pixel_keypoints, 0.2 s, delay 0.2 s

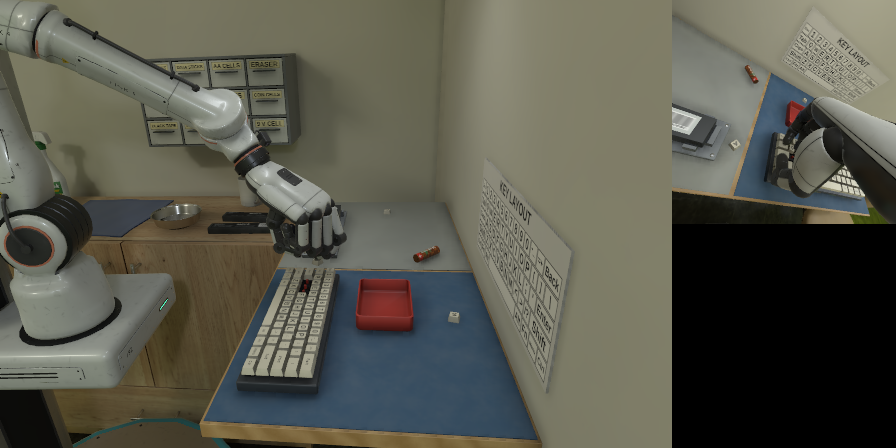R -54 67 808, 3 92 39, 94 10 -32, 8, tips 24 46 155, 25 88 157, 9 62 105, -14 57 93, -30 56 84. Base. Camera 412, -4 -93 -37

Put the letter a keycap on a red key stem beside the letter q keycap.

R471448580472532575480535573t500500500i500499500m500500500r500500500l500500500 B500500500
